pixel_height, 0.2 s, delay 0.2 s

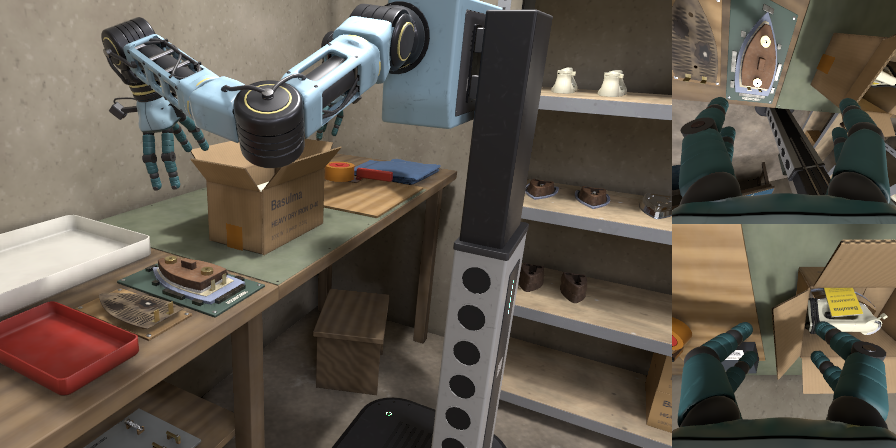R -32 226 1392, -18 98 9, -48 0 -88, 64, tips 18 -40 131, 19 40 131, -19 40 131, -19 -40 131. L -279 218 934, 22 93 29, 18 -33 93, 112, tips 19 66 131, 19 -66 131, -19 -66 131, -19 66 131. Base. Camera 472, 1 33 94, 100 -3 0

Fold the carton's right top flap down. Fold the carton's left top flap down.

R321130246500500500501t500500500i500500500m500500500r500500500 L202153244498516501500 B500500500
